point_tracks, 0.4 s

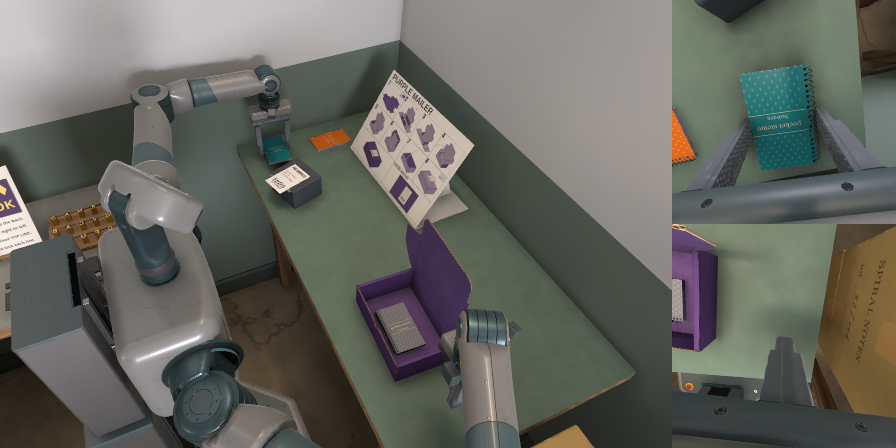R 235 348 999, 0 68 74, 36 69 -63, 0. L -207 -257 1705, 0 68 74, -94 25 -23, 79. Base. Camera 1118, -1 -68 -74
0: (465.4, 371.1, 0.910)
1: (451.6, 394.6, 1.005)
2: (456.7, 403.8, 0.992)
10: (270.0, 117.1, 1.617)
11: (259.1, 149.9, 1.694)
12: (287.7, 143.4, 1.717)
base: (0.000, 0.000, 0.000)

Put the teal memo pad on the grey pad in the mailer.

0: (465.5, 371.4, 0.910)
1: (451.6, 394.8, 1.005)
2: (456.8, 404.2, 0.992)
10: (277.4, 110.6, 1.522)
11: (267.0, 145.3, 1.600)
12: (294.1, 139.2, 1.621)
